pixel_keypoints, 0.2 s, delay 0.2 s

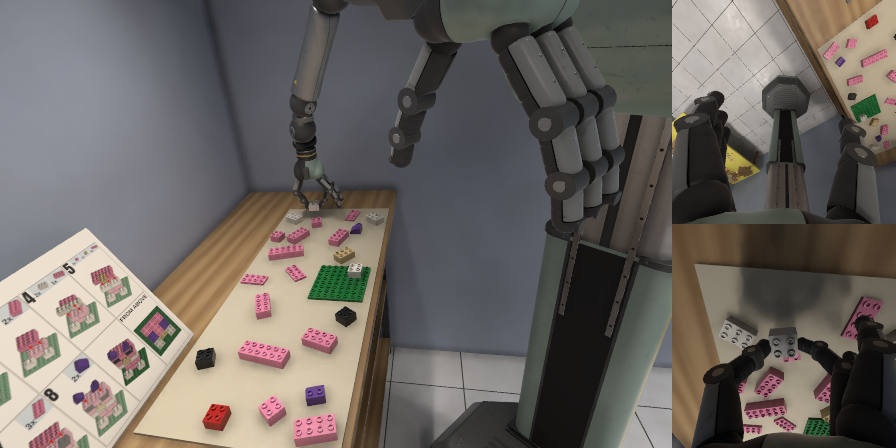R -70 -68 1196, 11 87 47, 99 -6 -11, 27, tips 0 -23 145, 23 84 143, 0 21 146, -23 79 144. L 103 -41 275, 12 88 46, -60 -31 73, 126, tips 0 76 145, 23 -74 147, 0 -74 147, -23 -74 147. Base. Camera 555, -11 -88 -46

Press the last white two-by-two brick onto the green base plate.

R478422415478480419488480419t500508497i500496502m500487496r500498501 L651131500566389500748450500 B500500500
